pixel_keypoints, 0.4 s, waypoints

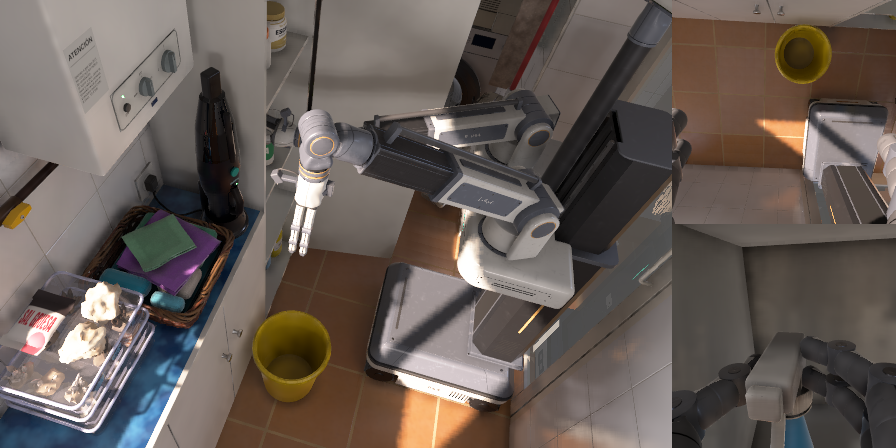R -255 -276 1375, -98 -21 6, 20 -75 63, 19, tips 0 -18 144, 12 18 147, -12 18 147. L -59 -6 1053, -12 63 77, 25 -73 64, 126, tips 0 75 145, 12 -74 147, -12 -74 147. Camera 1926, 11 -63 -77

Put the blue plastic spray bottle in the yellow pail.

R470370497428360500430352493t500524489i500478491m500478491 L476437500481459500462533500
